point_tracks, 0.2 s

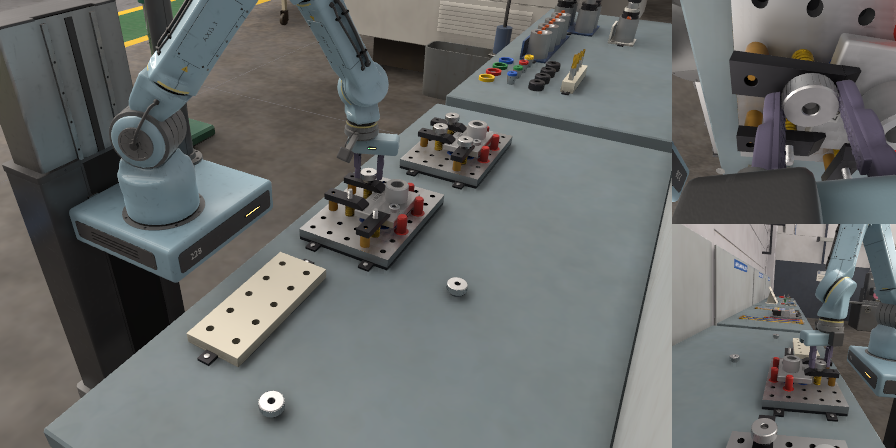R 53 -112 1206, 0 83 56, 98 9 -15, 35. Base. Camera 667, 0 -83 -56
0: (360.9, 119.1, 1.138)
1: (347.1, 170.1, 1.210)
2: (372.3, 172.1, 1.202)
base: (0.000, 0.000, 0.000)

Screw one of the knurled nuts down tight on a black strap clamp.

0: (363.0, 118.2, 1.147)
1: (358.0, 168.6, 1.220)
2: (365.6, 171.3, 1.209)
